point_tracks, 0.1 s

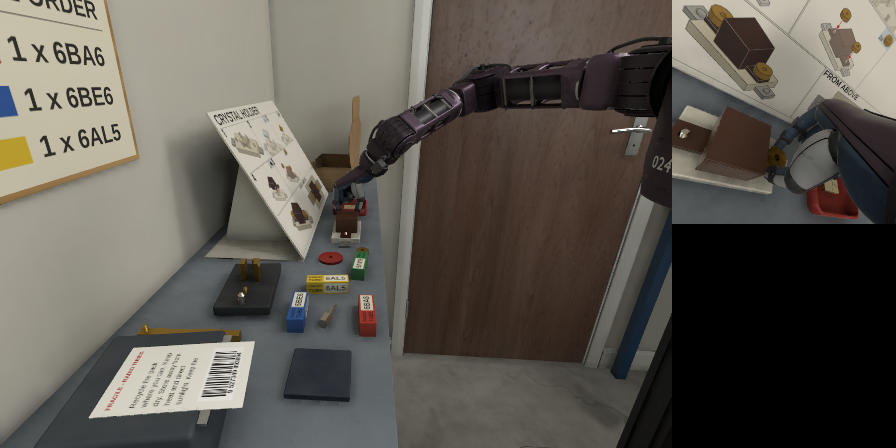R 27 -24 809, 0 93 37, -91 -15 39, 9, tips 13 23 104, 16 53 105, 6 38 53, -9 35 48, -18 34 43. Base. Camera 310, 0 -93 -37
0: (347.2, 160.3, 0.765)
1: (352.8, 213.4, 0.803)
2: (340.9, 211.6, 0.815)
3: (0.013, 0.023, 0.104)
4: (0.016, 0.053, 0.105)
5: (0.006, 0.038, 0.053)
6: (-0.009, 0.035, 0.048)
7: (-0.018, 0.034, 0.043)
base: (0.000, 0.000, 0.000)

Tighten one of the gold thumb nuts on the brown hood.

0: (347.1, 160.4, 0.763)
1: (350.7, 213.2, 0.804)
2: (342.7, 212.0, 0.812)
3: (0.018, 0.043, 0.097)
4: (0.016, 0.034, 0.098)
6: (-0.009, 0.035, 0.047)
7: (-0.018, 0.035, 0.043)
